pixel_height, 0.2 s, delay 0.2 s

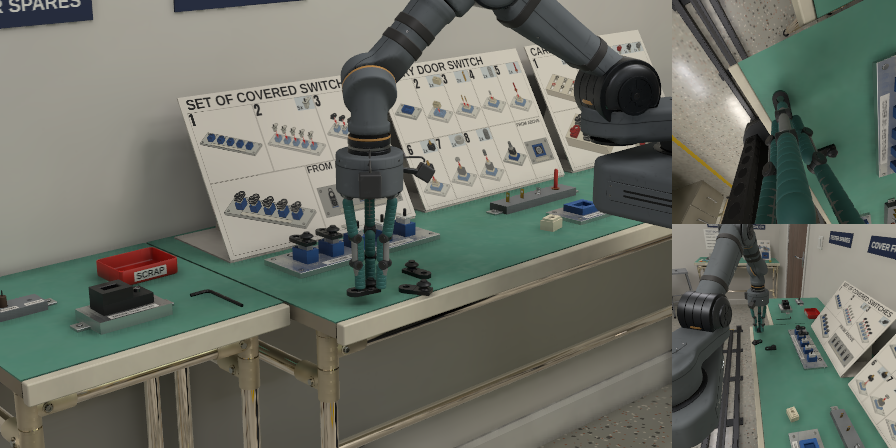R 42 563 1613, 0 100 0, -86 0 51, 21. Base. Camera 601, -1 28 96, 100 2 0

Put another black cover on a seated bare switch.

R364229090500551500479 B500500500
